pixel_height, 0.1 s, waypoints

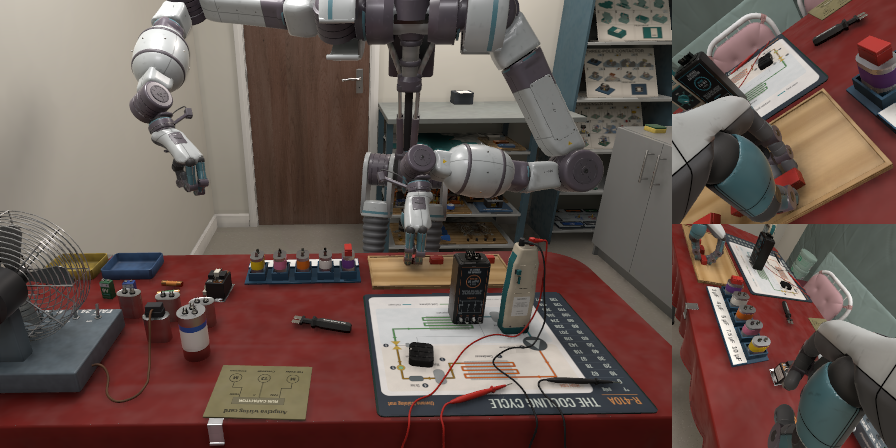R -378 405 1157, -1 100 -1, 70 0 -71, 10, tips 24 37 133, 26 80 136, 8 54 93. L 197 571 1117, 0 100 1, -2 -1 100, 14, tips 21 -37 154, 34 -72 155, 9 -72 155. Base. Camera 600, 0 39 92, 100 1 0

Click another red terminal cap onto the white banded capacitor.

R191193195500501500501t500500500i500500500m500500499 L411248049500500500487t504463485i497516493m499515492 B500500500
